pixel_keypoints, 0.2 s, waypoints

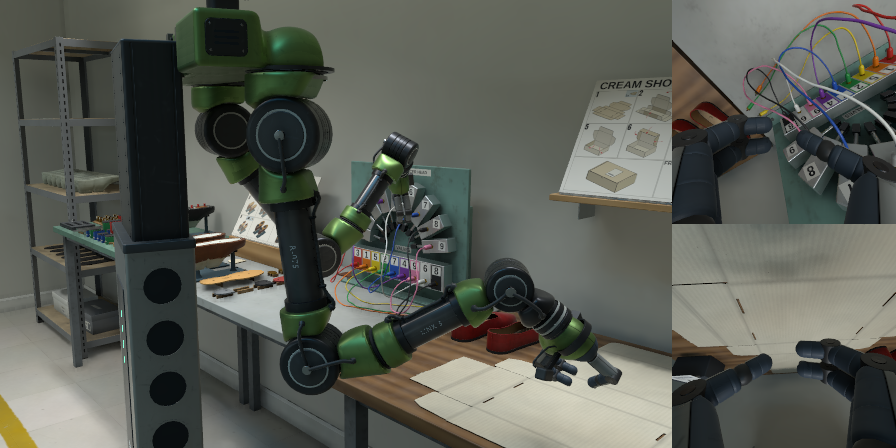R 415 266 1039, 42 73 54, -70 -12 71, 23, tips 0 -20 130, 12 20 130, -12 20 130. L 183 -10 1730, 12 92 37, -9 -36 93, 23, tips 0 21 129, 12 -20 130, -12 -19 130. Base. Camera 564, -1 -99 -17

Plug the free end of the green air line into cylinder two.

R729666500758741498730727502t500499500i500501500m500500500 L578480482584540474584548468t500500500i500500500m500500500 B500500500
